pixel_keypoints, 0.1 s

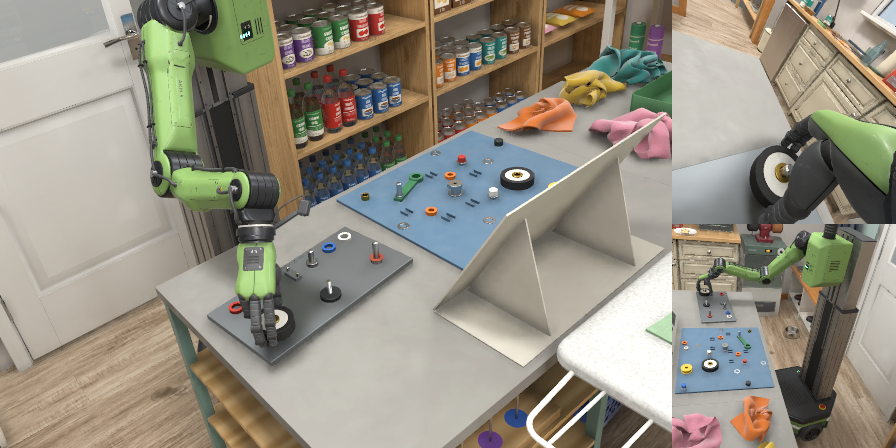R -108 164 1098, 12 83 54, -9 55 -83, 86, tips 15 -4 124, 24 97 126, 6 97 125, -10 42 61. Base. Camera 760, -12 -83 -54

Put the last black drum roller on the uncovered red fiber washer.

R422554497441606499430672495t500500500i500500500m500500500r500499504
